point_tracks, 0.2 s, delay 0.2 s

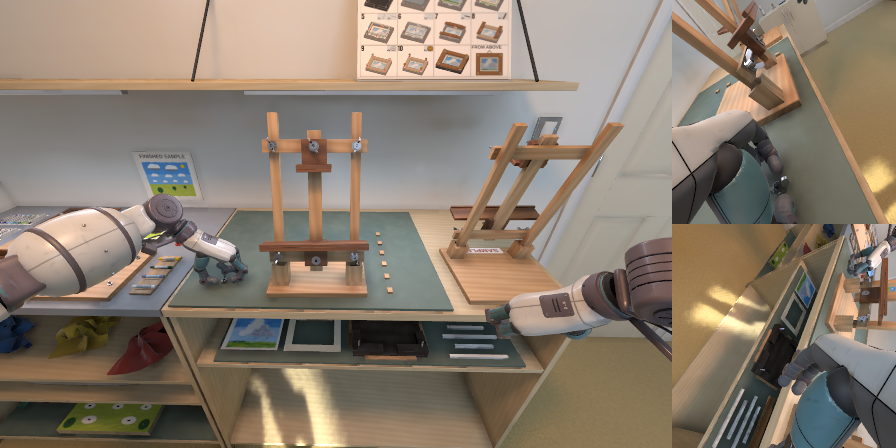R 385 202 522, 43 46 77, -89 11 44, 78, tips 21 9 153, 34 107 155, 9 107 154. L -318 167 774, -1 87 50, -98 9 -16, 16, tips 24 -32 134, 26 -83 135, 8 -55 93. Base. Head 0 30. Camera 1392, 0 -87 -50
0: (543.8, 315.0, 0.429)
1: (565.7, 328.7, 0.501)
2: (504.0, 325.6, 0.543)
3: (0.021, 0.009, 0.153)
4: (0.034, 0.107, 0.155)
5: (0.009, 0.107, 0.154)
10: (215.3, 247.0, 0.714)
11: (217.7, 282.1, 0.771)
12: (230.9, 280.5, 0.777)
13: (0.024, -0.032, 0.134)
14: (0.026, -0.083, 0.135)
15: (0.008, -0.055, 0.093)
base: (0.000, 0.000, 0.000)
head: (0.001, 0.525)

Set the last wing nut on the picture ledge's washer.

0: (543.7, 314.8, 0.429)
1: (565.6, 328.6, 0.501)
2: (503.9, 325.5, 0.544)
4: (0.034, 0.108, 0.155)
10: (215.0, 245.9, 0.718)
11: (217.3, 280.9, 0.775)
12: (230.7, 279.3, 0.781)
13: (0.025, -0.032, 0.134)
15: (0.009, -0.055, 0.092)
